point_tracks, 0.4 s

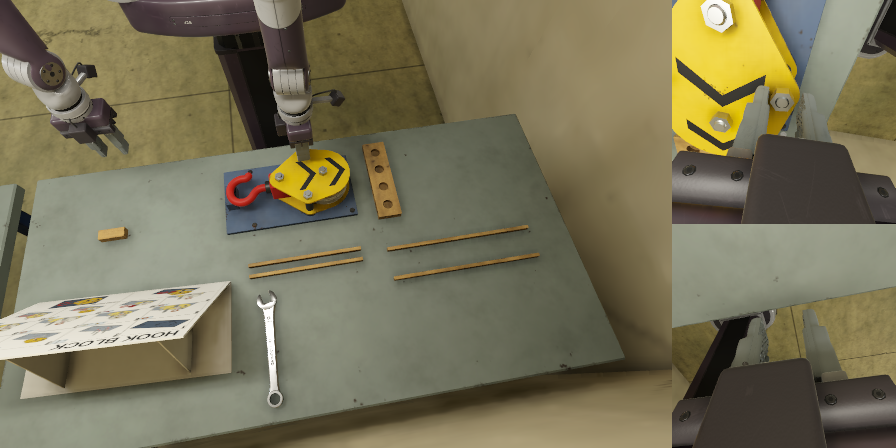R -487 -167 805, 1 39 92, -99 14 -5, 35. L -78 -174 855, 1 40 92, -18 -90 40, 29. Base. Camera 816, 0 -40 -92
0: (75.9, 109.4, 0.694)
1: (124.7, 144.9, 0.806)
2: (99.0, 148.2, 0.803)
10: (295.6, 113.2, 0.745)
11: (299.8, 139.5, 0.865)
12: (302.8, 156.8, 0.845)
base: (0.000, 0.000, 0.000)

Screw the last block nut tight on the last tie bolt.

0: (75.9, 109.5, 0.694)
1: (124.7, 144.9, 0.806)
2: (98.9, 148.2, 0.803)
10: (295.9, 113.5, 0.744)
11: (292.0, 144.4, 0.859)
12: (310.6, 152.0, 0.850)
